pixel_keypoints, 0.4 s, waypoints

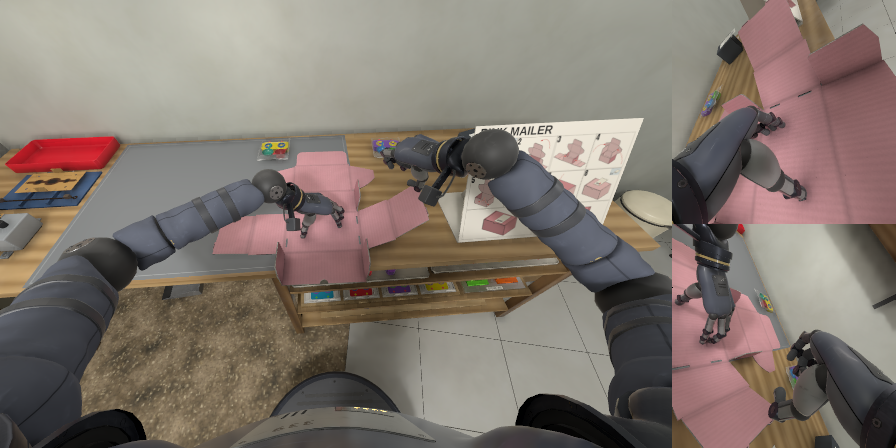R 149 -111 581, 1 29 96, -69 -69 21, 27, tips 16 18 106, 16 76 107, 6 44 74, -10 40 66, -21 39 59. L -40 13 708, 1 60 80, -92 32 -23, 95, tips 13 9 124, 21 -99 126, 4 -103 124, -12 -101 121, -28 -99 105. Base. Head -2 52. Camera 580, 0 -62 -79

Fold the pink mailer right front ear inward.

R576444418569490433551480425t500507499i501493499m500500500r500500499l500500499 L482469516468519514501503510t501497501i500500499m501502501r500500500l500499499 B500500500
